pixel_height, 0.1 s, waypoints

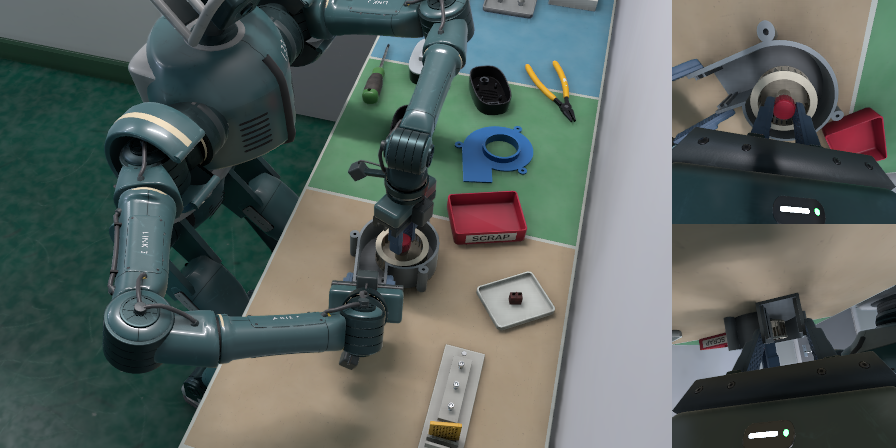R 35 1016 752, 9 57 81, -99 0 11, 55. L 93 1002 830, 0 100 0, 63 0 77, 27. Base. Camera 1062, -2 76 65, 100 2 0

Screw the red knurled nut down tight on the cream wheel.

R369281047500500500494 L401239059501556500495 B500500500
